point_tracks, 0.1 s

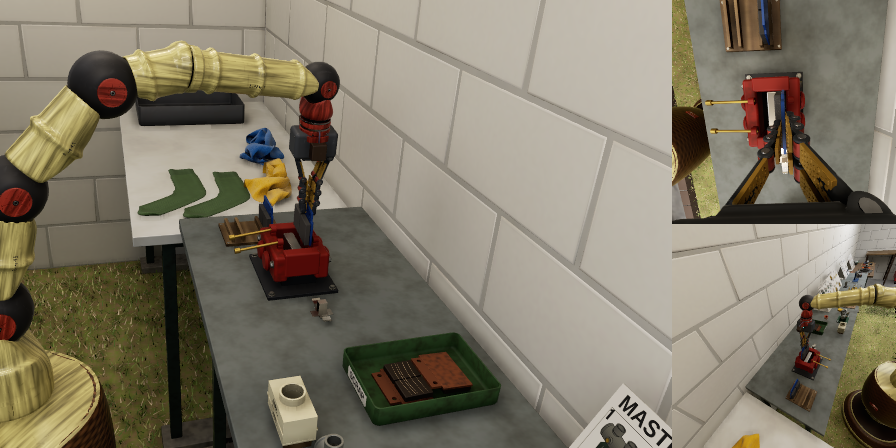R -64 -45 1424, -11 85 52, 95 -7 32, 4. Base. Camera 757, 7 -90 -43
0: (311.0, 153.6, 1.362)
1: (300.8, 203.1, 1.420)
2: (311.5, 202.4, 1.428)
base: (0.000, 0.000, 0.000)

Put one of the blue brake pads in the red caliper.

0: (311.4, 155.2, 1.361)
1: (302.3, 205.0, 1.418)
2: (311.1, 204.4, 1.425)
